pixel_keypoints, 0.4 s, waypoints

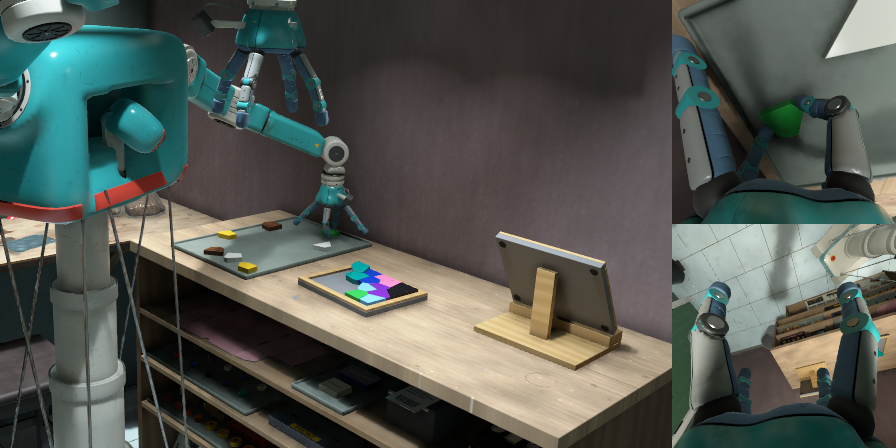R -85 -144 1084, -5 96 28, 36 -25 90, 126, tips 0 -73 123, 72 0 123, 0 72 123, -72 0 123. L -15 18 2243, -4 96 28, -29 26 -92, 38, tips 0 26 123, 94 0 110, 0 -26 124, -95 0 109. Base. Camera 676, 5 -96 -28

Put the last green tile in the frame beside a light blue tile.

R435185500 L496432475492502479500496472t500494499i497500502m500507498r505500504 B500500500
